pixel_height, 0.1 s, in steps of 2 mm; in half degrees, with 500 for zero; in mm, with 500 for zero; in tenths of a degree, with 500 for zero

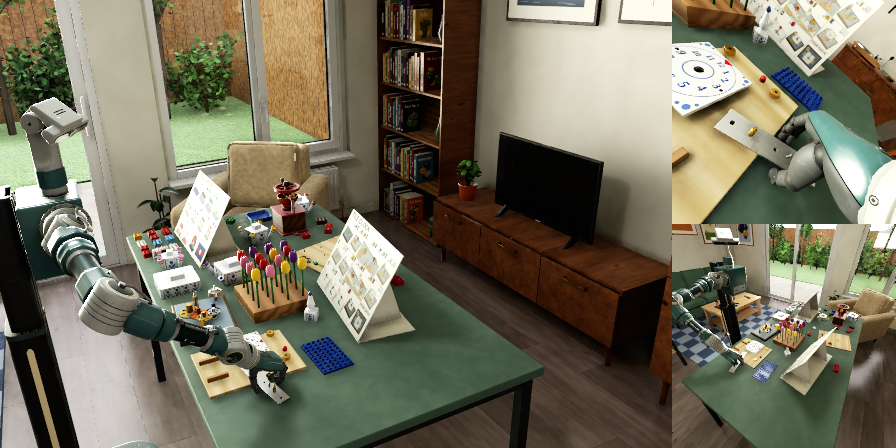R -225 1010 1331, -4 100 9, 76 -2 65, 46, tips 15 16 124, 23 77 126, 6 77 125, -10 40 66, -21 39 60. Base. Camera 1787, -1 38 92, 100 4 0

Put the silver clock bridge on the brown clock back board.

R266383388500500500492t500506500i500495500m500495500l501500500 B500500500
